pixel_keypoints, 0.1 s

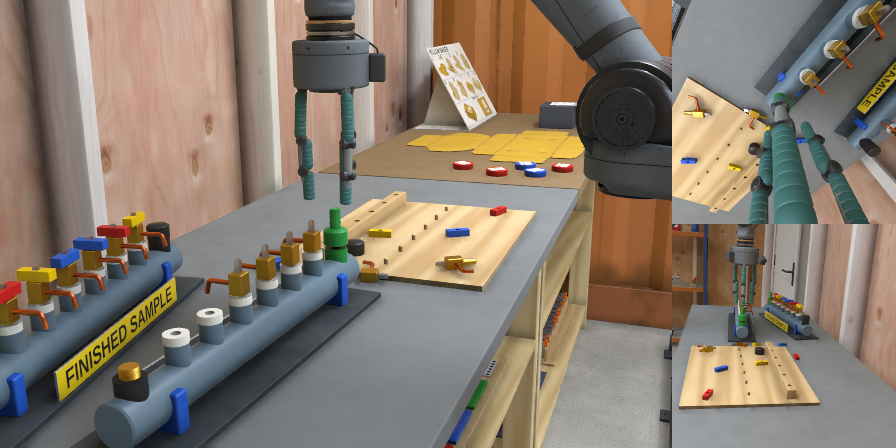R -3 -48 1061, 2 96 27, -53 24 -82, 51. Base. Camera 397, -2 -96 -27

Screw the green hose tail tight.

R497343506511464506485481506
